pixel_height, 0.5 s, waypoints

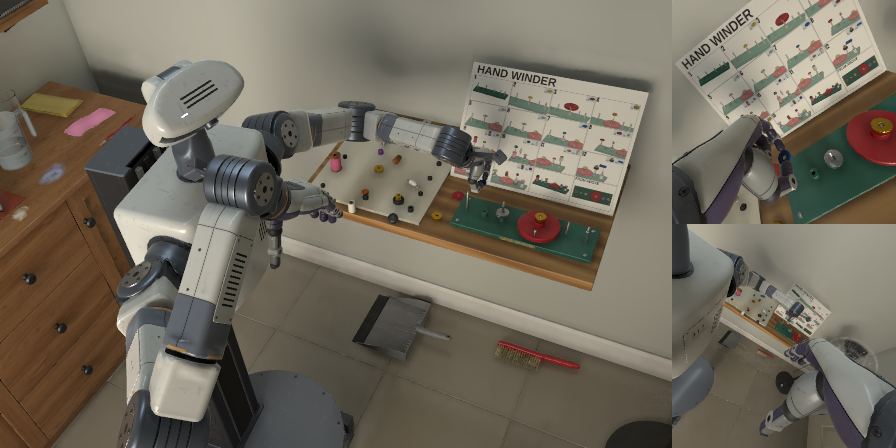R -127 728 722, -1 100 0, 53 0 85, 96, tips 15 -12 123, 21 106 124, 4 106 125, -13 107 122, -28 104 102. L 258 1093 1221, 12 99 -3, -50 4 -87, 9, tips 18 -30 107, 18 -62 108, 6 -45 63, -11 -43 56, -22 -42 51. Base. Camera 1186, -6 70 71, 100 9 0

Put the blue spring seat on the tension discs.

R296235458500500500500 L503200074502494503496t499498498i501503499m500501503r500501503l501501502 B500500500
